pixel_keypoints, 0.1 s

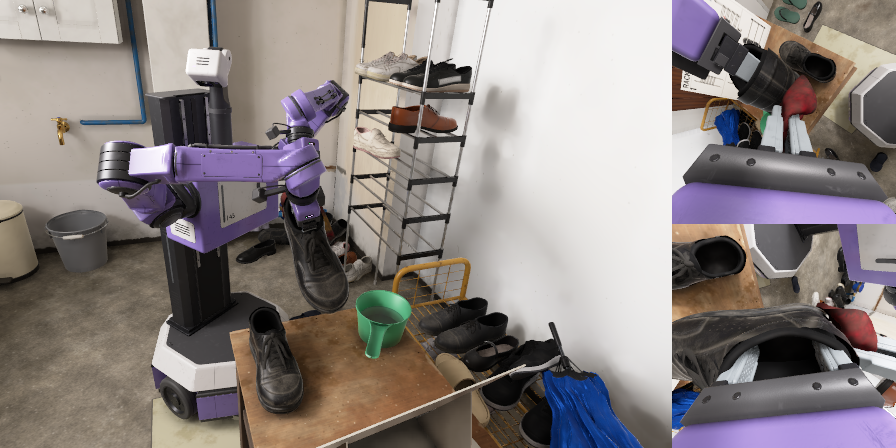R -76 -1 946, -6 51 86, -34 -82 46, 74. L -81 -79 997, 6 100 -7, -61 9 79, 10. Base. Camera 1277, 6 -90 -43

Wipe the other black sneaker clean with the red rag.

R465452499474527494459468504 L448387494448460491453458497 B500500500
